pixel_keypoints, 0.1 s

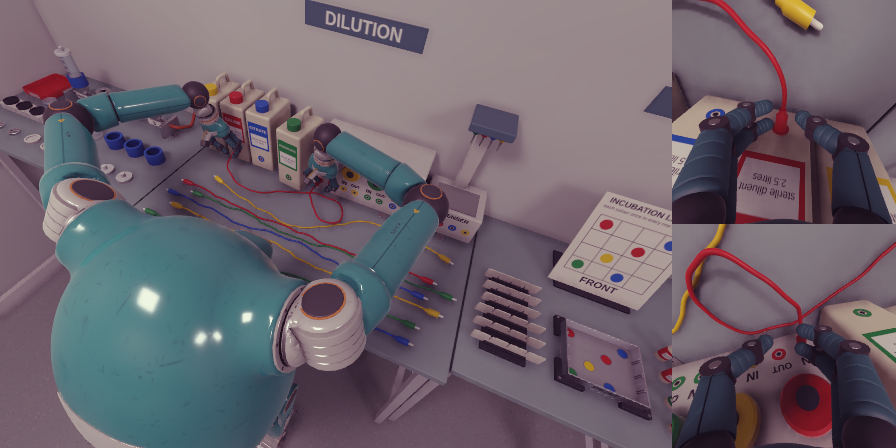R -48 -122 1013, -12 38 92, -82 -56 13, 24, tips 0 -21 146, 12 22 147, -12 20 147. L -363 -248 1110, 12 47 87, -95 -20 24, 24, tips 0 21 146, 12 -20 147, -12 -20 147. Base. Camera 784, 8 -64 -76

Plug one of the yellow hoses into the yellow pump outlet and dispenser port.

R500416476502454477493443480t500499500i500498500m500500500 L376351484387390484396391489t500501500i500500500m500500500 B500500500
